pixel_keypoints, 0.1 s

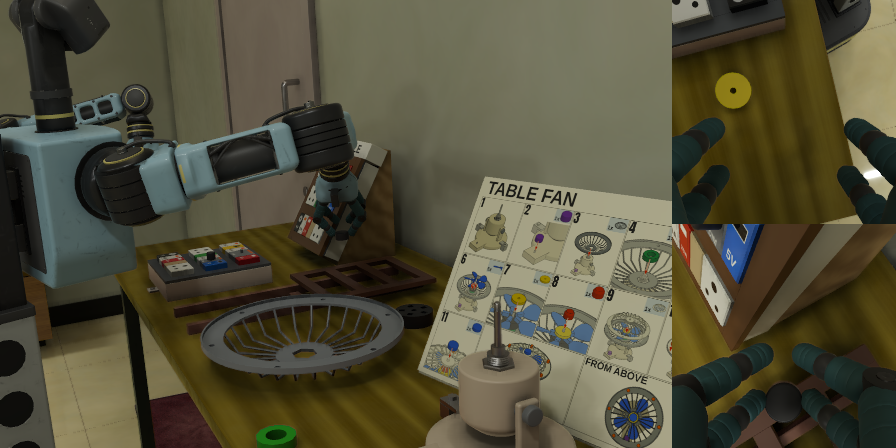R 13 1 1612, 11 74 66, 99 -4 -12, 11, tips 19 -14 129, 19 13 129, -19 19 131, -19 -20 131. L -429 -61 1789, 10 99 -3, -99 10 -14, 78, tips 19 47 131, 19 -47 131, -19 -47 131, -19 47 131. Base. Camera 481, -6 -97 -23

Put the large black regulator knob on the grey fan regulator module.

R469425499461496496473494501t500500500i500500500m500492498r500508498 L306380500287461500334456500t500500500i500500500m500500500r500499500 B500500500
